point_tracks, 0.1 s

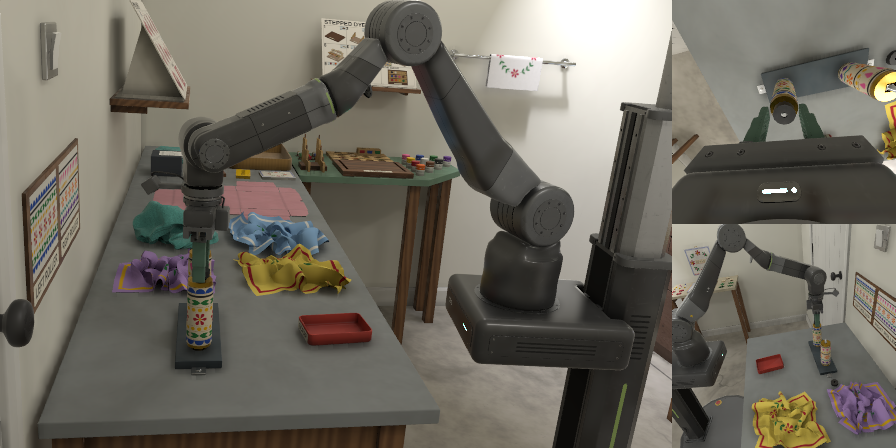R -234 79 1178, -8 96 28, -6 -29 96, 42. Base. Camera 592, 8 -96 -28
0: (201.4, 201.8, 1.144)
1: (197.4, 275.3, 1.148)
2: (202.1, 262.6, 1.208)
base: (0.000, 0.000, 0.000)

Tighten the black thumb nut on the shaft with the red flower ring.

0: (201.5, 201.6, 1.145)
1: (198.2, 273.0, 1.158)
2: (201.3, 264.4, 1.199)
